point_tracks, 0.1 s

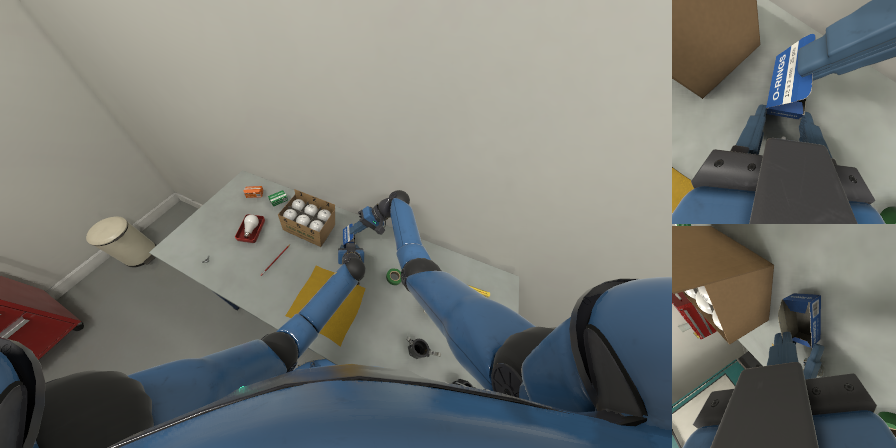R 70 27 917, -69 49 53, 72 41 56, 0. L 55 103 933, -1 -19 98, 100 0 0, 49. Base. Camera 832, 0 -59 -80
0: (375.1, 214.6, 0.854)
1: (350.4, 228.7, 0.911)
2: (353.7, 230.7, 0.922)
10: (350.3, 257.3, 0.816)
11: (356.5, 247.6, 0.934)
12: (340.0, 247.6, 0.933)
base: (0.000, 0.000, 0.000)

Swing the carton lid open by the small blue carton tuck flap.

0: (374.7, 214.3, 0.852)
1: (350.1, 228.6, 0.910)
2: (353.4, 230.5, 0.921)
10: (350.1, 257.2, 0.816)
11: (355.7, 247.6, 0.934)
12: (340.6, 247.6, 0.934)
